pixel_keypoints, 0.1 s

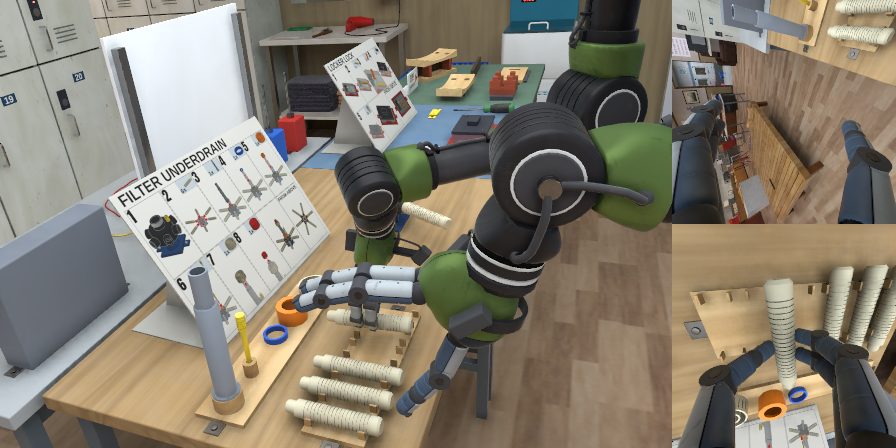R 53 142 885, -5 96 28, -34 25 -91, 18, tips 0 -17 145, 12 18 147, -12 18 146. L 25 117 527, -75 48 45, 62 74 24, 126, tips 0 75 145, 12 -74 147, -12 -74 147. Base. Camera 590, -10 -89 -45

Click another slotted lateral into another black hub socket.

R549472584544575561541580576t500522490i500480492m500482492 L636602501572763501477601501i500500500m500500500 B500500500
